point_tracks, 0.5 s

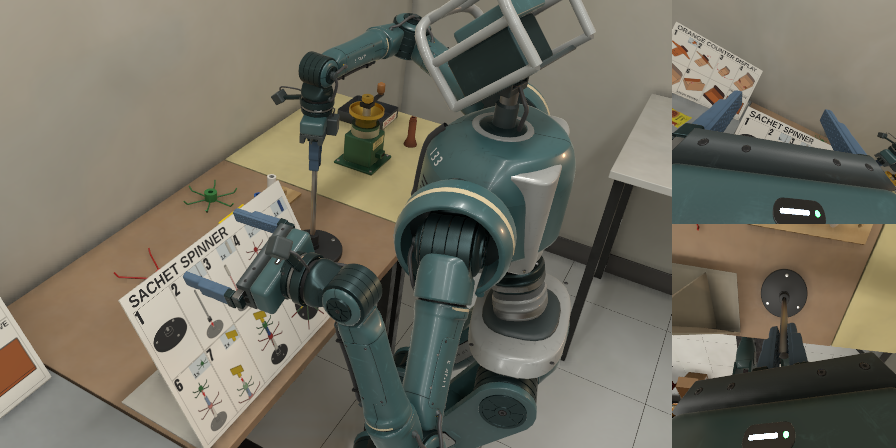R -44 -130 1489, -5 81 58, 17 -57 80, 12. L -161 32 968, -87 -27 42, 47 -71 53, 110. Base. Camera 1004, 5 -81 -58
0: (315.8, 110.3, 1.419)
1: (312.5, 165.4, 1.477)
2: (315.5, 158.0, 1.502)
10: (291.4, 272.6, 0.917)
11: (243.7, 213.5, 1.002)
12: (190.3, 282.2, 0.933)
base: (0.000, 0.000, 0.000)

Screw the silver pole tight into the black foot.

0: (315.6, 110.3, 1.419)
1: (310.6, 163.4, 1.483)
2: (316.6, 159.7, 1.496)
10: (291.1, 272.7, 0.917)
11: (243.4, 213.5, 1.002)
12: (190.1, 282.2, 0.933)
